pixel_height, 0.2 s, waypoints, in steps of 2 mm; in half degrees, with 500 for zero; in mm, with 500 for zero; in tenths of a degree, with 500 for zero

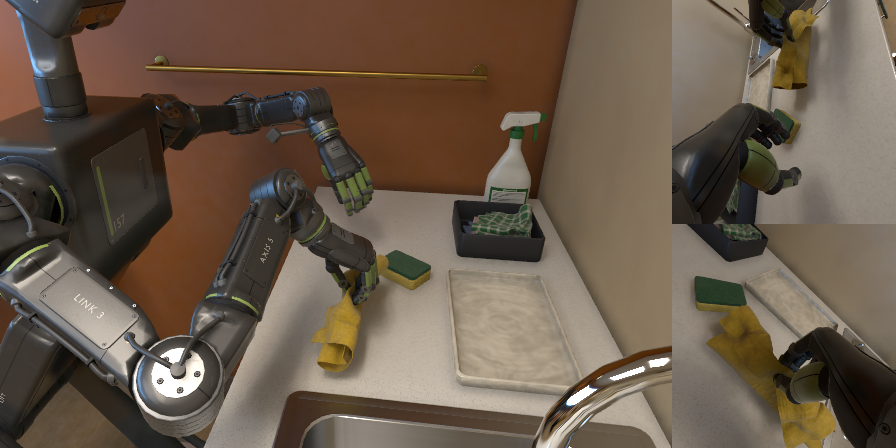R 26 485 700, 2 100 7, 100 -3 8, 0, tips 17 44 122, 22 58 125, 4 56 124, -12 52 122, -27 55 109. L 24 453 971, 25 96 9, -37 1 93, 41, tips 15 -19 124, 21 -75 125, 4 -75 126, -12 -76 121, -28 -78 109. Base. Camera 1483, 0 46 89, 100 0 0

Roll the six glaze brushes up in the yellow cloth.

R353284503500500499501t501519491i499487495m500497498r500500500l500500500 L345203515500500500499t500500500i500500500m500500500r500501500l500500500 B500500500
